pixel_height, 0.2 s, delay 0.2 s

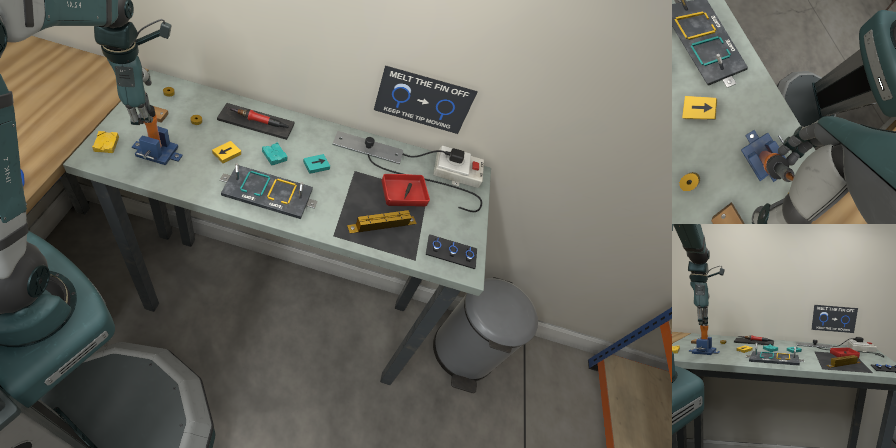R -330 705 842, -1 80 60, 2 60 -80, 65, tips 15 6 124, 24 88 125, 6 84 124. Base. Camera 860, 11 79 60, 99 -14 0

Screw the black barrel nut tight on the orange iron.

R144099155501443501502t500500500i500500500m500504501 B500500500
